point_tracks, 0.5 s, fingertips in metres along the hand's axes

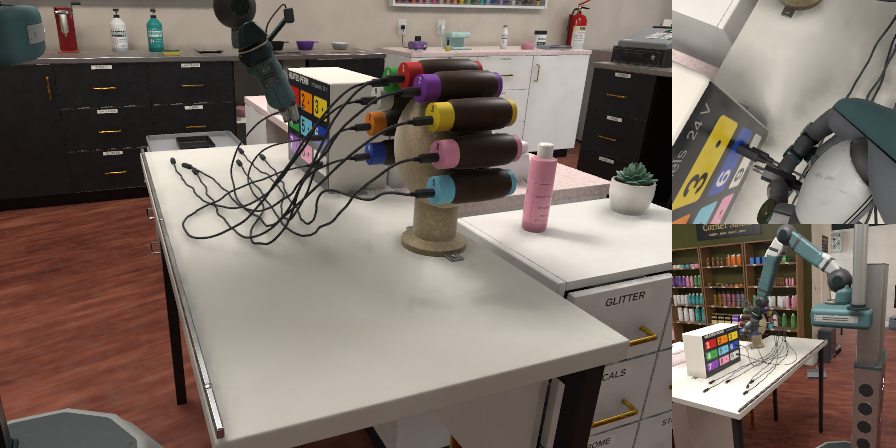R -88 -224 1143, 20 35 92, 32 86 -40, 1, tips 19 34 106, 19 55 109, 7 46 62. Camera 370, 2 -93 -36
0: (274.2, 78.5, 1.033)
1: (290.4, 108.7, 1.147)
2: (293.5, 116.9, 1.138)
3 thumb: (0.019, 0.034, 0.106)
4 index: (0.019, 0.055, 0.109)
5 middle: (0.007, 0.046, 0.062)

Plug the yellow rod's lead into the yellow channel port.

0: (289.5, 79.9, 1.044)
1: (304.7, 110.3, 1.157)
2: (307.3, 118.0, 1.149)
3 thumb: (0.020, 0.051, 0.095)
4 index: (0.024, 0.036, 0.094)
5 middle: (0.007, 0.046, 0.061)
